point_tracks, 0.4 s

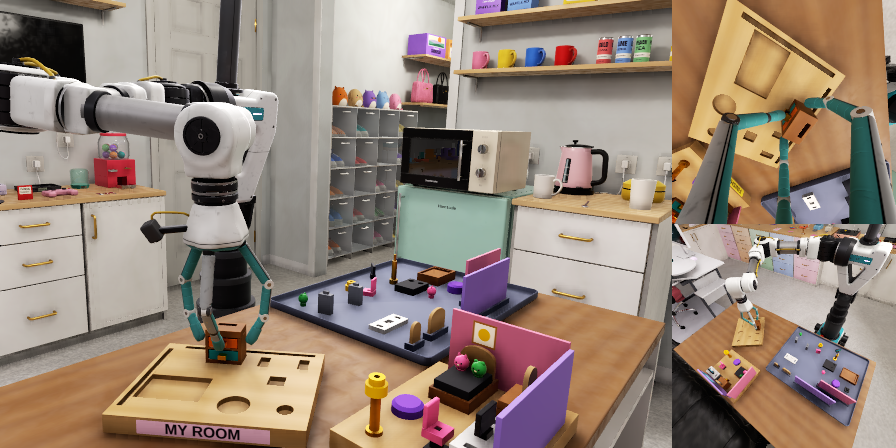R -163 166 720, -2 97 25, 9 -25 96, 46, tips 0 -4 198, 37 21 199, -37 21 199. Base. Camera 374, 3 -98 -20
0: (216.5, 260.1, 0.690)
1: (211.8, 352.3, 0.688)
2: (226.4, 330.2, 0.752)
3: (0.000, -0.004, 0.198)
4: (0.037, 0.021, 0.199)
5: (-0.037, 0.021, 0.199)
base: (0.000, 0.000, 0.000)

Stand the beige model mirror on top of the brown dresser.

0: (215.8, 254.7, 0.686)
1: (211.1, 347.5, 0.684)
2: (225.8, 325.6, 0.748)
4: (0.036, 0.021, 0.199)
